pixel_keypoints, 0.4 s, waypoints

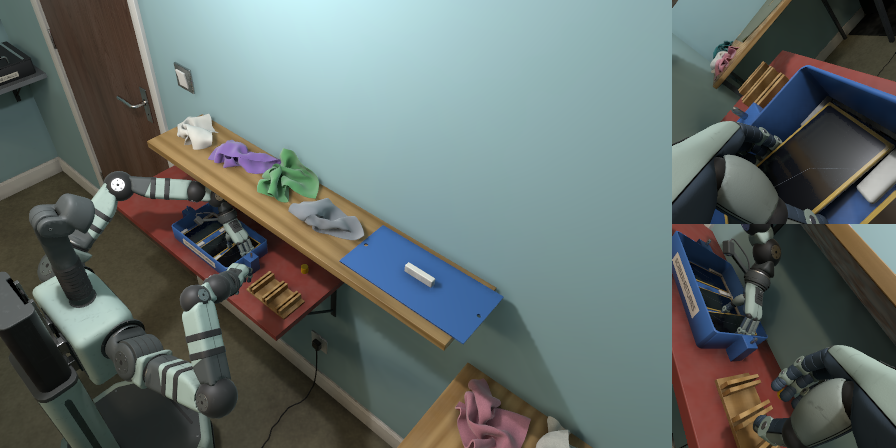R -271 171 1497, 4 54 84, 23 -82 52, 26, tips 13 20 104, 18 59 105, 4 59 105, -11 60 102. L -326 98 1777, -4 79 62, -73 -44 52, 63, tips 13 -1 105, 17 -78 105, 3 -73 106, -11 -75 102. Base. Camera 2116, 1 -73 -69

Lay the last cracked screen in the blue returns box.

R394559500401598501405581498t500500500i500500500m500500500 L400502501396537499408551503t501485500i500511501m500500499r501502500 B500500500
